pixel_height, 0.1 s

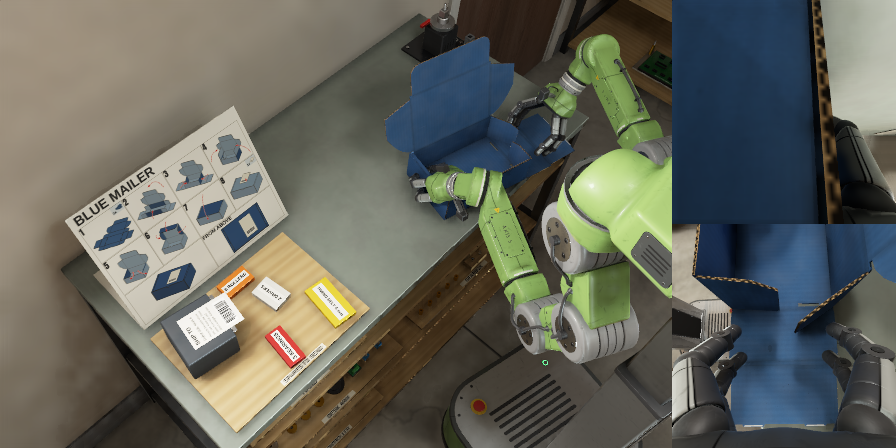R 480 1296 1128, -49 82 -29, -51 0 86, 94, tips 18 -55 147, 18 55 146, -18 55 146, -18 -55 146. L 206 1304 991, -39 70 60, -83 1 -55, 4, tips 18 10 143, 18 -10 142, -18 -12 143, -18 8 144. Base. Camera 1338, 0 83 55, 100 0 0

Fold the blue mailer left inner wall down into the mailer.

R516141039504500493504t500498500i500502500m500502500r500498500 L421182028502500501496t500485492i500517491m500523488r500476486 B500500500
